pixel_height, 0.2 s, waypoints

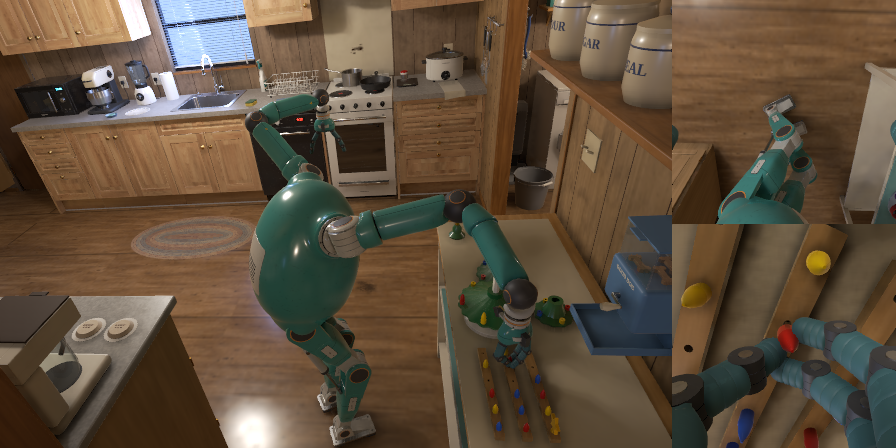R 350 948 764, 0 100 0, 95 0 32, 0, tips 0 -7 143, 12 13 147, -12 -2 142. L -124 730 1826, 0 100 0, 99 0 -15, 126, tips 0 75 145, 12 -74 147, -12 -74 147. Base. Camera 1000, -6 53 85, 99 12 0

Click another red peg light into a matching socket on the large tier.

R514349084500493500500t500519489i500475488m500490494 L327148270
